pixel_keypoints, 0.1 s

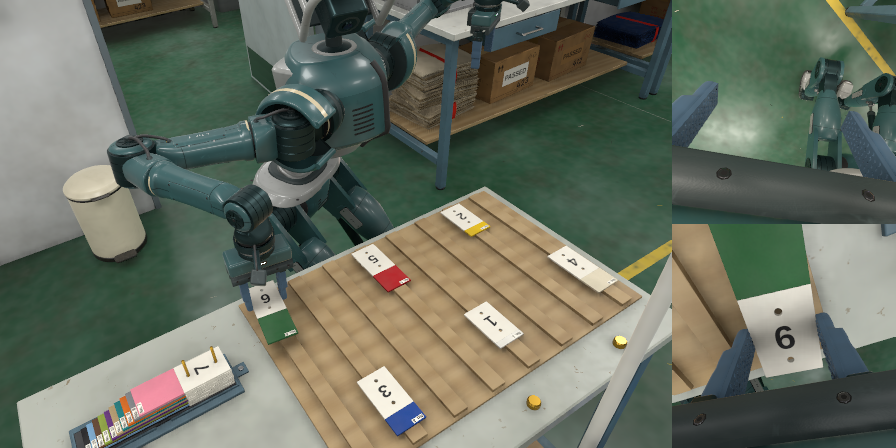R -131 136 969, 5 78 63, -91 29 -28, 55. L 388 -449 1386, 7 77 64, -47 59 -66, 110. Base. Camera 1570, -6 -77 -63

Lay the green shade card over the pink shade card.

R413523468440593464405602478 L649178500
